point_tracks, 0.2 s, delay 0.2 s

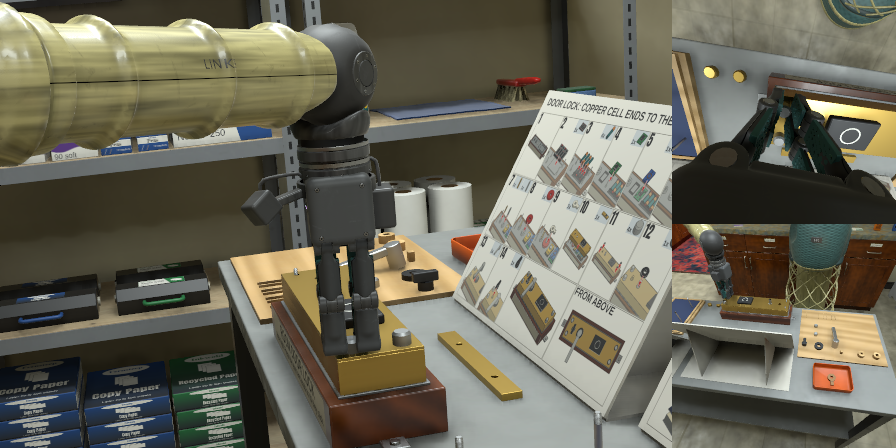R 13 96 871, 9 97 21, -7 -21 98, 13. Camera 381, -8 -97 -21
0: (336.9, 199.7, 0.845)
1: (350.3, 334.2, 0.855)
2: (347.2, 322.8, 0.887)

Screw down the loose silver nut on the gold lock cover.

0: (336.4, 199.0, 0.846)
1: (340.5, 330.9, 0.864)
2: (355.6, 324.6, 0.878)
